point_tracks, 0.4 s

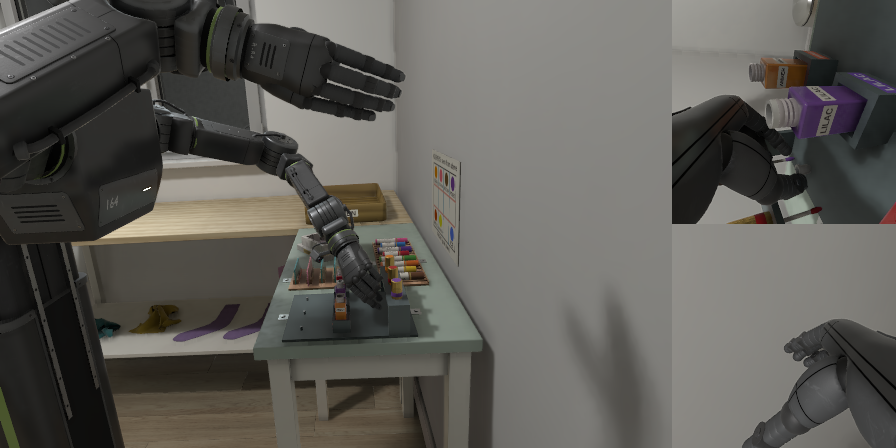R 25 -158 427, 75 -2 66, 60 45 -67, 81, tips 13 -10 103, 18 89 104, 3 90 105, -11 90 102, -24 88 86. L 79 148 801, 68 73 11, 14 -28 95, 12, tips 13 -22 105, 12 -56 105, 5 -37 62, -8 -34 55, -18 -33 50. Base. Camera 398, -6 -96 -27
0: (257.8, 37.7, 0.348)
1: (330.7, 60.7, 0.461)
2: (393.2, 80.2, 0.393)
3: (0.013, -0.010, 0.103)
4: (0.018, 0.089, 0.104)
5: (0.003, 0.090, 0.105)
6: (-0.011, 0.090, 0.102)
7: (-0.024, 0.088, 0.086)
10: (333.8, 255.1, 0.788)
11: (376.3, 295.9, 0.816)
12: (375.5, 303.3, 0.786)
13: (0.013, -0.022, 0.105)
14: (0.012, -0.056, 0.105)
15: (0.005, -0.037, 0.062)
16: (-0.008, -0.034, 0.055)
17: (-0.018, -0.033, 0.050)
base: (0.000, 0.000, 0.000)

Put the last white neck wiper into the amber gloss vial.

0: (257.6, 37.8, 0.348)
1: (330.5, 60.7, 0.461)
2: (393.0, 80.1, 0.394)
10: (331.1, 252.3, 0.795)
11: (374.7, 294.1, 0.814)
12: (372.0, 301.4, 0.784)
13: (0.013, -0.022, 0.104)
16: (-0.008, -0.034, 0.056)
17: (-0.018, -0.033, 0.049)
